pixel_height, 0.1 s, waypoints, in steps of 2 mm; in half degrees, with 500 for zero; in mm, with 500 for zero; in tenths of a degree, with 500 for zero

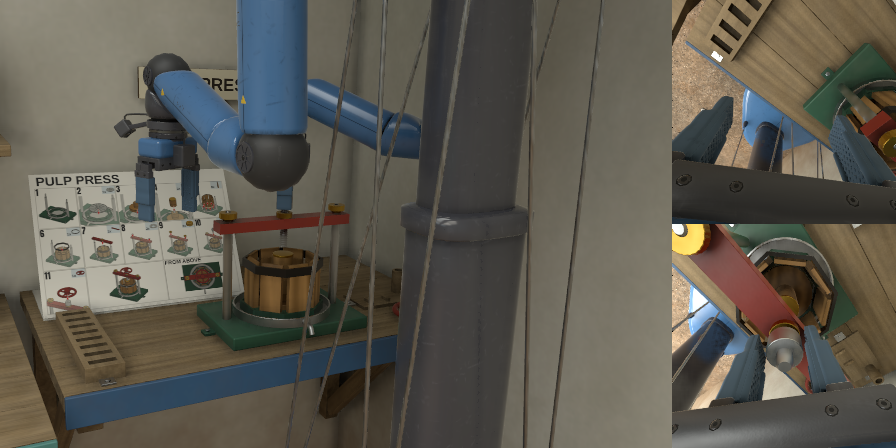R -87 277 1353, 0 100 0, -3 0 100, 40. L -275 266 1185, 0 100 0, 50 0 86, 94. Base. Camera 1270, 1 23 97, 100 -5 0

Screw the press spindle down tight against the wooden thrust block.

R284200496500446500499 L168208501500500500500 B500500500
